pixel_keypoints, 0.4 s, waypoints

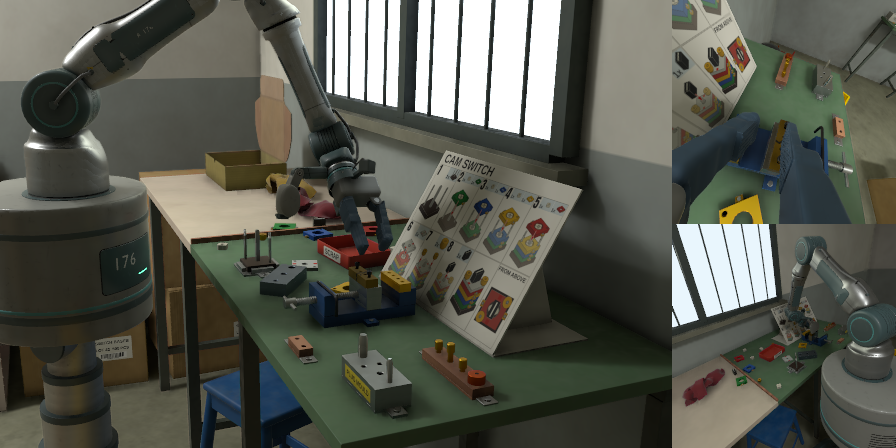R 53 38 1362, 25 80 -55, -93 4 -37, 31. Base. Camera 509, 1 -97 -25

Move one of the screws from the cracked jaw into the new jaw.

R493494528529534503502534503
